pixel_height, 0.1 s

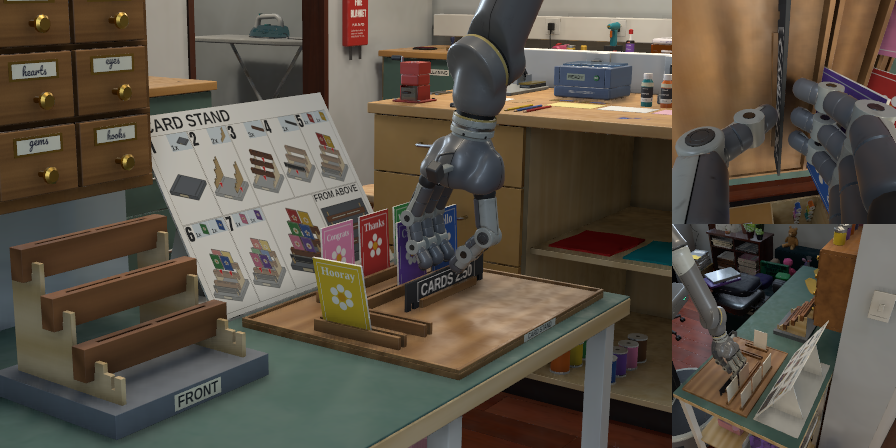R 158 380 1483, -15 98 11, -79 -19 58, 12, tips 0 -19 175, 30 17 178, 0 17 178, -30 16 178. Base. Camera 448, 0 22 98, 100 0 0

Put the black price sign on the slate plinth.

R447262055501500500501t500500500i500500500m500500500r500500500 B500500500
